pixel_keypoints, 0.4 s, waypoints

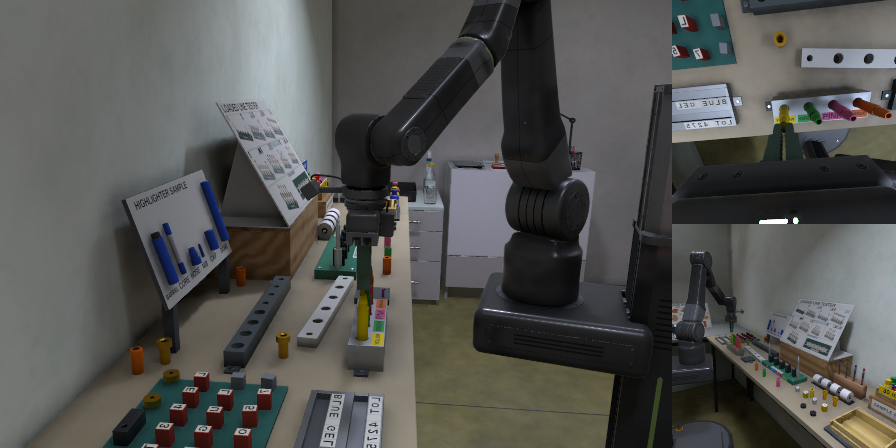R 44 90 892, 0 97 23, 12 -23 97, 4. Base. Camera 437, 0 -97 -23

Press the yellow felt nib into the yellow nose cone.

R528495508526607510527601505 B500500500
